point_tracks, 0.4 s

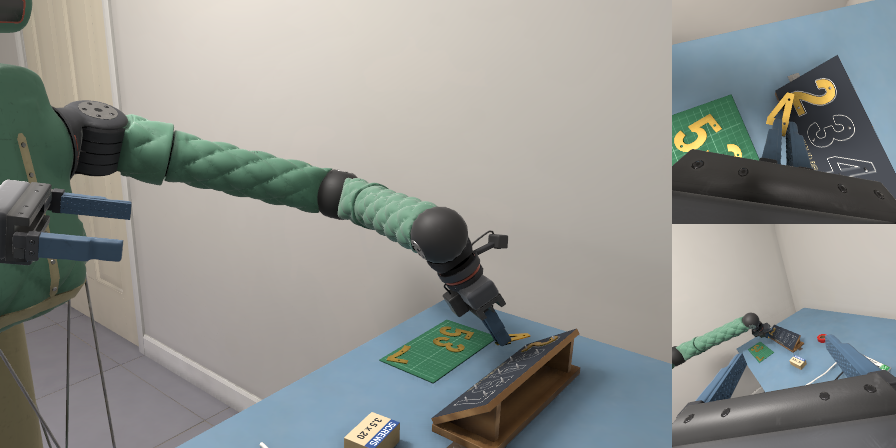R -234 4 661, 95 10 28, 23 35 -91, 110. L 271 183 1028, 53 80 28, 20 20 -96, 8. Camera 1349, -1 -96 -29
0: (-11.0, 214.8, 0.628)
1: (119.7, 207.4, 0.721)
2: (107.9, 250.7, 0.602)
10: (464.8, 277.6, 0.994)
11: (502.8, 337.3, 1.014)
12: (495.2, 330.9, 1.041)

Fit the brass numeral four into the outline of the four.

0: (-10.8, 214.8, 0.628)
1: (119.7, 207.3, 0.721)
2: (108.0, 250.6, 0.603)
10: (444.1, 282.9, 0.991)
11: (493.8, 342.7, 0.979)
12: (493.2, 337.0, 1.003)
